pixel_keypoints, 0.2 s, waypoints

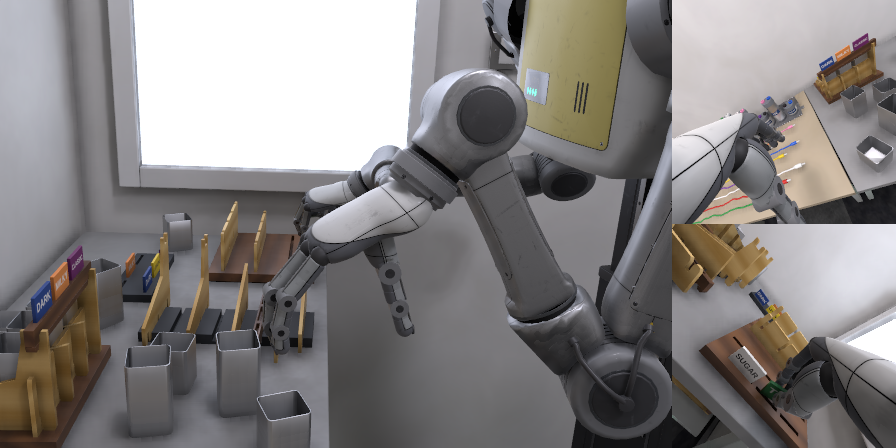R -53 30 1496, -29 78 55, -96 -22 -18, 1, tips 17 42 134, 26 59 136, 6 59 135, -11 47 60. L 5 96 661, -3 95 31, 97 -4 23, 104, tips 9 10 133, 25 -112 135, 6 -113 135, -11 -113 131. Base. Camera 560, 4 -95 -31

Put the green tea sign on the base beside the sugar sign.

R478451503476523498470523500t501511496i499494498m500495498r500499500 L510470500 B500500500
